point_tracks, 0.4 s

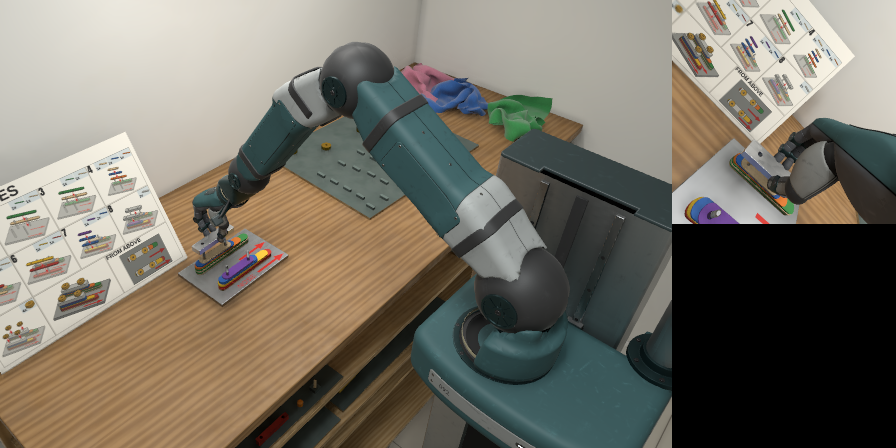R -255 20 1261, -1 74 67, -78 -43 46, 18, tips 14 30 124, 23 63 125, 6 64 125. Base. Camera 924, 3 -77 -64
0: (206.1, 188.2, 1.180)
1: (220.0, 236.5, 1.252)
2: (207.7, 228.6, 1.269)
3: (0.014, 0.030, 0.124)
4: (0.023, 0.063, 0.125)
5: (0.006, 0.064, 0.125)
base: (0.000, 0.000, 0.000)

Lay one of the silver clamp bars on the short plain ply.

0: (207.3, 189.4, 1.195)
1: (217.9, 235.7, 1.270)
2: (210.6, 230.8, 1.281)
3: (0.017, 0.059, 0.112)
4: (0.022, 0.049, 0.120)
5: (0.006, 0.050, 0.119)
